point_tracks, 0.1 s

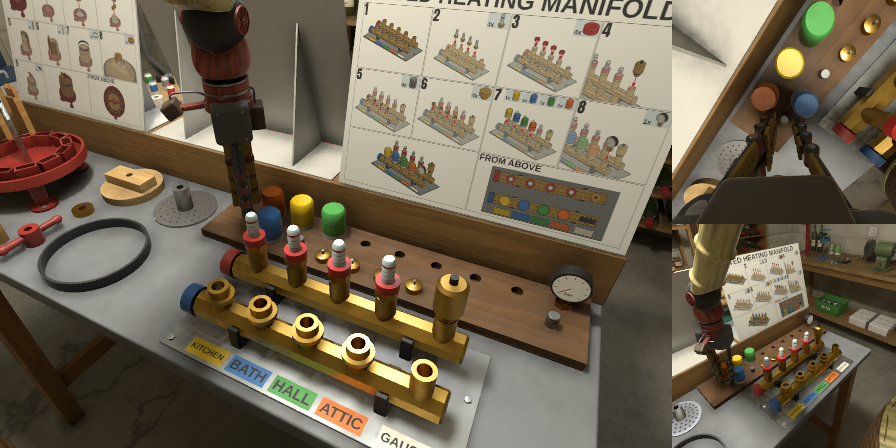R -149 -40 715, 2 80 61, 22 59 -78, 25. Base. Camera 1322, -2 -80 -60
0: (233.6, 132.2, 0.643)
1: (244.3, 191.6, 0.733)
2: (245.9, 206.4, 0.698)
base: (0.000, 0.000, 0.000)

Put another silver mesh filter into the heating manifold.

0: (235.7, 145.6, 0.655)
1: (246.4, 206.6, 0.736)
2: (247.1, 213.2, 0.720)
